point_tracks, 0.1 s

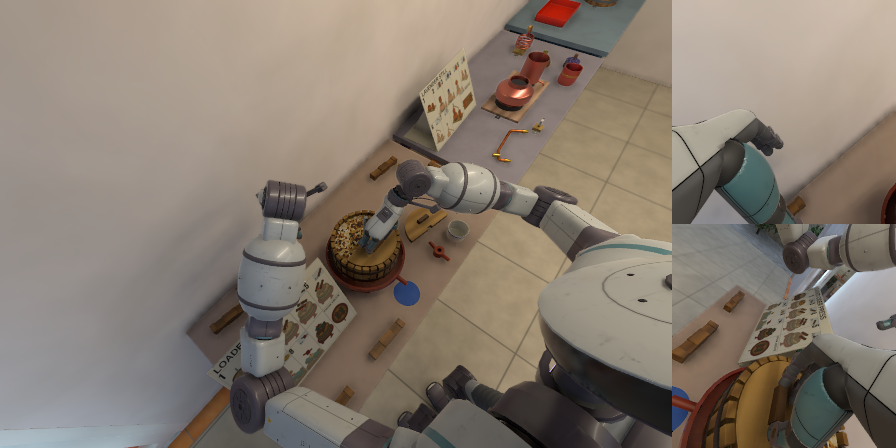R 134 57 1002, -2 48 88, -77 55 -32, 41, tips 22 25 153, 30 95 155, 6 77 152. L -154 -17 901, 7 53 85, 64 63 -44, 119, tips 22 14 152, 30 -130 154, 6 -130 154. Base. Camera 1104, -6 -53 -85
0: (381.8, 223.0, 0.896)
1: (382.8, 235.3, 1.012)
2: (369.3, 245.8, 0.992)
3: (0.022, 0.025, 0.153)
4: (0.030, 0.095, 0.155)
5: (0.006, 0.077, 0.152)
10: (272.9, 192.0, 0.799)
11: (296.4, 232.3, 0.870)
12: (269.8, 202.9, 0.931)
13: (0.022, 0.014, 0.152)
14: (0.030, -0.130, 0.154)
15: (0.006, -0.130, 0.154)
base: (0.000, 0.000, 0.000)

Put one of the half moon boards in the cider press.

0: (381.8, 223.0, 0.896)
1: (383.1, 235.0, 1.012)
2: (368.9, 246.1, 0.992)
3: (0.022, 0.023, 0.153)
4: (0.030, 0.096, 0.155)
5: (0.006, 0.081, 0.152)
10: (272.8, 192.0, 0.799)
11: (296.4, 232.3, 0.870)
12: (269.7, 202.9, 0.931)
